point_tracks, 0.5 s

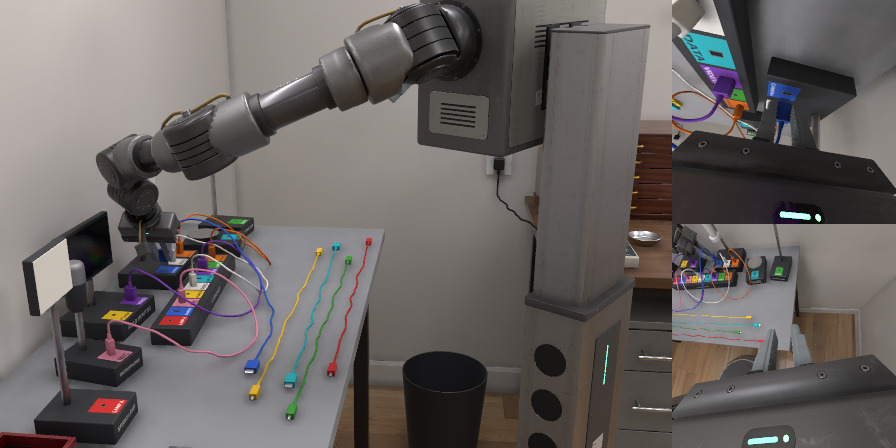R 144 -325 1911, -69 71 13, -13 -31 94, 20. L -371 64 1604, 8 60 79, -99 -3 12, 20. Base. Camera 625, -2 -95 -31
0: (424.9, 60.0, 1.895)
1: (393.2, 96.3, 1.893)
2: (390.0, 94.0, 1.930)
10: (145.1, 218.8, 1.509)
11: (152.1, 252.8, 1.607)
12: (170.1, 253.4, 1.602)
base: (0.000, 0.000, 0.000)

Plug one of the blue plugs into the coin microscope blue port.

0: (424.9, 60.0, 1.895)
1: (393.3, 96.2, 1.892)
2: (390.1, 93.9, 1.930)
10: (144.3, 222.7, 1.515)
11: (156.1, 256.5, 1.611)
12: (165.1, 256.8, 1.608)
